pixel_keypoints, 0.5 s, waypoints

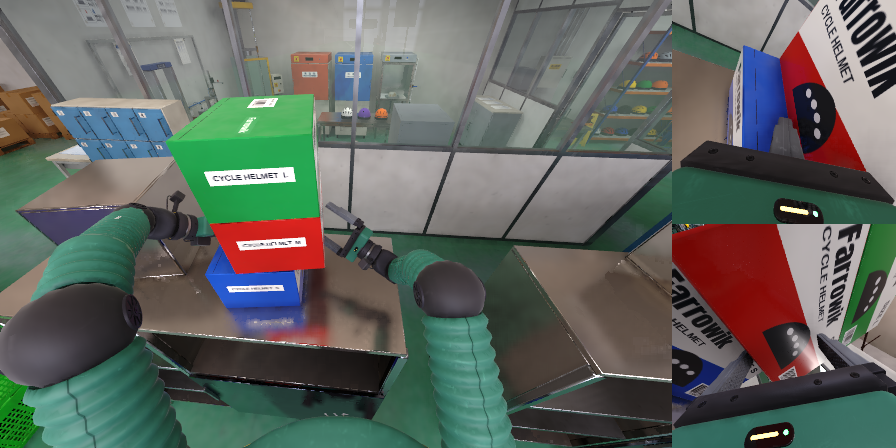R -37 -9 689, -82 -55 16, 37 -71 -60, 110. L -301 27 696, 47 13 87, 88 -13 -46, 0. Base. Head 0 41. Camera 1947, 0 -75 -66

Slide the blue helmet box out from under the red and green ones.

R519525498480514498494468498 L343509491384512504379514501 B500500500
